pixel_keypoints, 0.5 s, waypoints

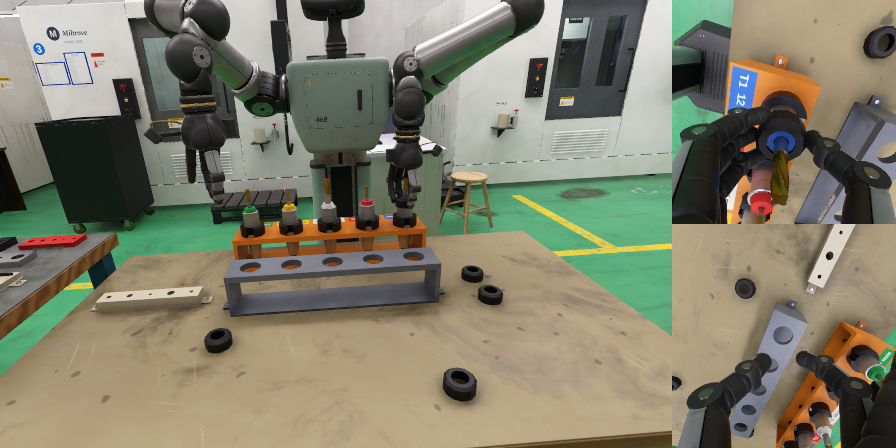R -232 -61 689, 6 93 36, -51 -28 81, 23, tips 0 -21 145, 23 103 129, 0 20 147, -23 103 129. L 180 -65 927, 4 93 37, 23 35 -91, 43, tips 0 28 144, 23 -21 145, 0 -32 147, -23 -23 145. Base. Camera 450, -5 -93 -36

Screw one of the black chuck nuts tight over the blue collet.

R367356500382455500376448500t500500500i500500500m500500500r500500500 L569392502561464515572457487t500477492i500506499m500521495r500509498 B500500500
